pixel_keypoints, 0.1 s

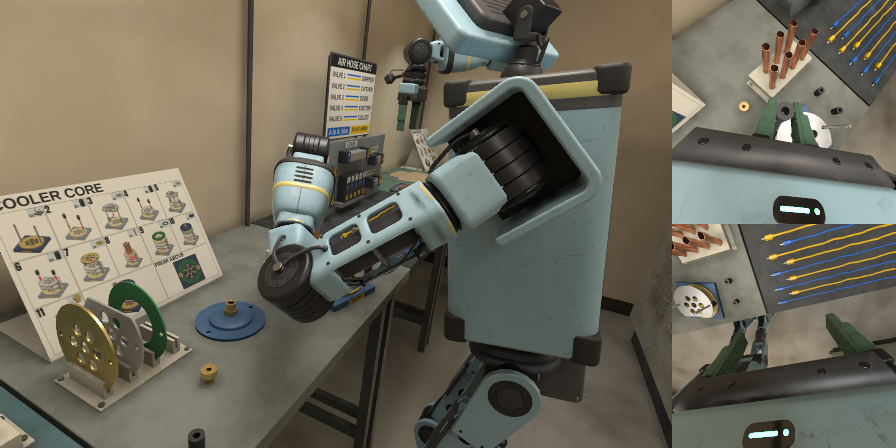R 217 -300 1207, -9 94 32, 46 -25 85, 110. L -78 -47 982, -13 48 87, 99 6 11, 20. Base. Camera 493, 9 -94 -32

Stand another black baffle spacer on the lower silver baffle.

R575291500 L485428507492472504480469510 B500500500
